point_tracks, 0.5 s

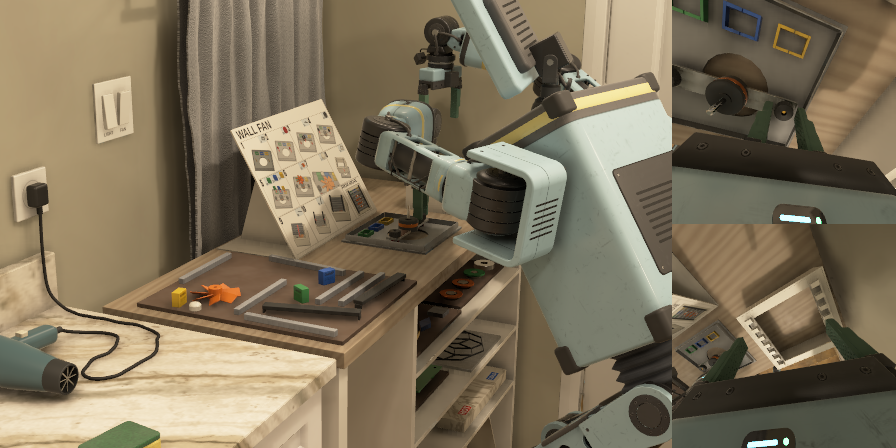R 255 -266 2638, 0 96 28, 69 -20 69, 110. L 194 -27 2453, 0 96 28, 37 -26 89, 32. Base. Camera 706, 0 -96 -28
0: (439.8, 66.4, 2.604)
1: (421.6, 118.7, 2.593)
2: (454.6, 111.7, 2.683)
10: (420.8, 159.9, 2.419)
11: (422.9, 208.2, 2.476)
12: (416.3, 213.9, 2.430)
base: (0.000, 0.000, 0.000)

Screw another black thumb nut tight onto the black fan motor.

0: (439.9, 66.4, 2.604)
1: (421.6, 118.7, 2.593)
2: (454.6, 111.7, 2.683)
10: (420.8, 160.3, 2.419)
11: (416.9, 210.4, 2.461)
12: (422.5, 212.3, 2.445)
